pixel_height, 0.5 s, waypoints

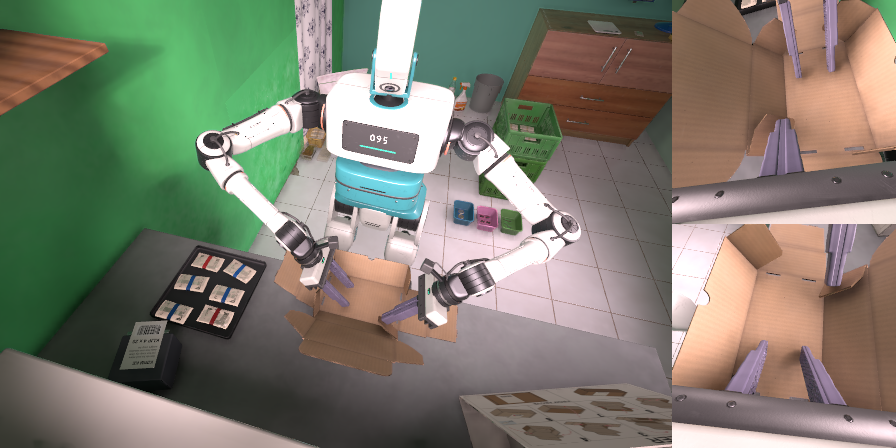R 43 859 488, 55 82 -14, -25 0 -97, 50. L 149 828 399, -64 77 1, 19 14 97, 0. Base. Camera 878, 1 75 66, 100 -2 0

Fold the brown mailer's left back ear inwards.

R345294010501499502500 L420301063503501477540 B500500500
